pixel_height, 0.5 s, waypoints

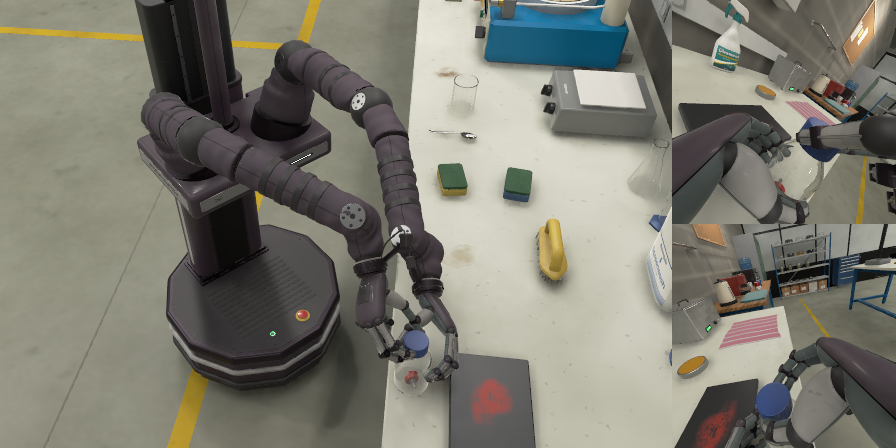R 135 1073 744, 62 71 -33, -48 1 -88, 40, tips 15 10 140, 24 65 140, 6 64 141, -9 34 60, -22 34 54. L 144 1149 746, -52 42 -74, -82 0 58, 62, tips 15 -3 140, 21 -79 141, 4 -80 141, -12 -79 136, -28 -75 121. Camera 1209, -1 71 70, 100 1 0

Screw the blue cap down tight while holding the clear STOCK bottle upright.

R412341136499550501485t501519498i499491497m500490496r500502498l499501498 L413364060500500499486t500470496i499518496m500511497r500504499l500500500
